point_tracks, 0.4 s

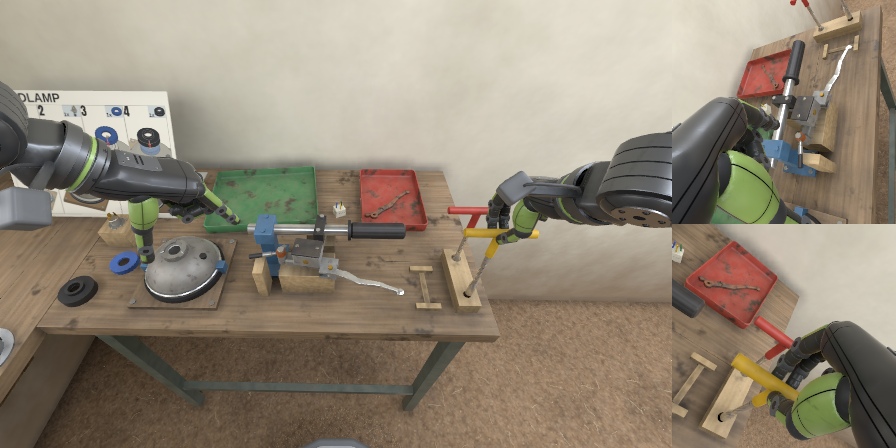R 258 16 476, 0 67 74, 1 -74 67, 9, tips 17 40 121, 23 64 124, 4 64 123, -10 40 67, -22 39 60. L -194 16 417, 0 67 74, -82 42 -38, 72, tips 15 12 123, 16 -106 124, 7 -43 75, -10 -40 66, -22 -39 59. Base. Head 0 47. Camera 1354, 0 -68 -73
0: (539.5, 172.4, 0.387)
1: (504.3, 240.8, 0.467)
2: (497.9, 226.7, 0.486)
3: (0.017, 0.040, 0.121)
4: (0.023, 0.064, 0.124)
5: (0.004, 0.064, 0.123)
6: (-0.010, 0.040, 0.067)
7: (-0.022, 0.039, 0.060)
10: (153.4, 162.2, 0.328)
11: (156.8, 250.0, 0.399)
12: (224.8, 220.6, 0.434)
13: (0.015, 0.012, 0.123)
14: (0.016, -0.106, 0.124)
15: (0.007, -0.043, 0.075)
16: (-0.010, -0.040, 0.066)
17: (-0.022, -0.039, 0.059)
base: (0.000, 0.000, 0.000)
head: (0.001, 0.822)

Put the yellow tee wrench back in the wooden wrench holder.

0: (538.0, 173.4, 0.387)
1: (502.1, 239.5, 0.470)
2: (497.7, 229.6, 0.483)
3: (0.018, 0.054, 0.116)
4: (0.022, 0.056, 0.122)
5: (0.005, 0.057, 0.120)
7: (-0.021, 0.039, 0.060)
14: (0.016, -0.105, 0.124)
17: (-0.021, -0.039, 0.059)
